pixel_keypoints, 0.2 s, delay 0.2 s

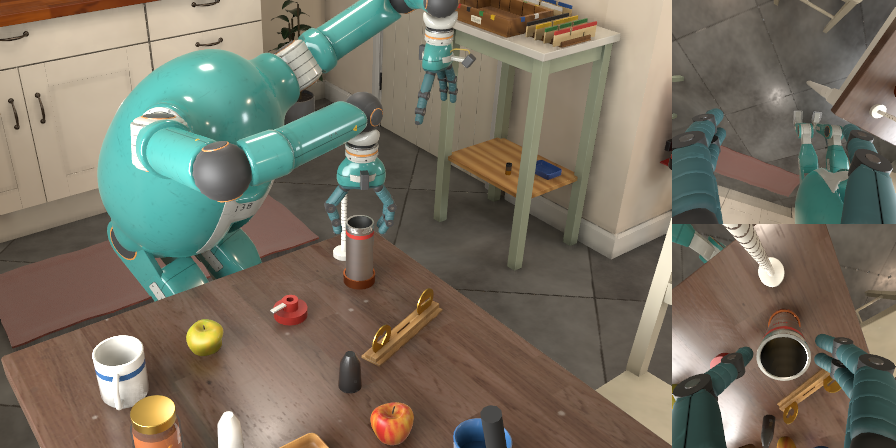R 47 2 1538, 0 86 51, 99 -6 11, 69, tips 0 -43 146, 12 42 147, -12 42 146. L 217 -260 1760, 0 86 51, -53 44 -73, 126, tips 0 75 145, 12 -74 147, -12 -74 147. Base. Camera 922, 0 -86 -51

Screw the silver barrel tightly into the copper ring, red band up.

R525417500510516480535485519t500500500i500500500m500500500 L600245500 B500500500
